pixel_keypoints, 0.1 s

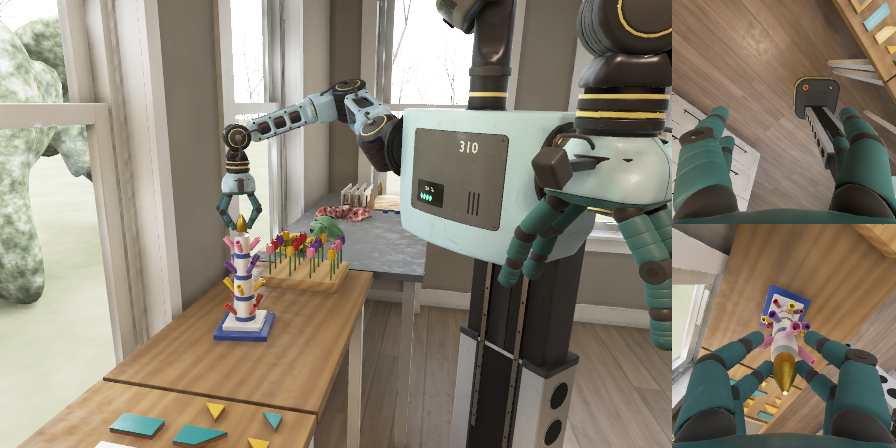R -249 -2 1186, -1 97 25, 95 -7 30, 40, tips 19 -28 131, 19 28 131, -19 19 130, -19 -18 130. L 214 59 386, -1 97 26, -53 -23 81, 112, tips 19 66 131, 19 -66 131, -19 -66 131, -19 66 131. Base. Camera 604, 1 -97 -26

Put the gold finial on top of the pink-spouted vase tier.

R403430501392499502418498500t500500499i500500500m500483494r500517493 L774390500 B500500500
